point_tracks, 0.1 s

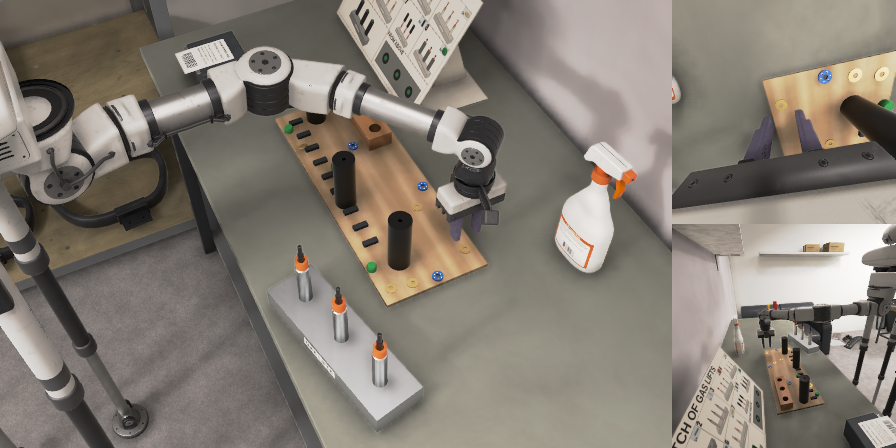R 234 9 1443, 3 62 78, -90 36 -25, 32. Base. Camera 1209, -4 -63 -78
0: (471.5, 184.1, 1.349)
1: (476.9, 222.9, 1.449)
2: (452.3, 233.2, 1.436)
base: (0.000, 0.000, 0.000)

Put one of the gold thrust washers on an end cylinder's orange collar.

0: (471.8, 196.2, 1.373)
1: (477.5, 233.3, 1.474)
2: (453.3, 243.6, 1.461)
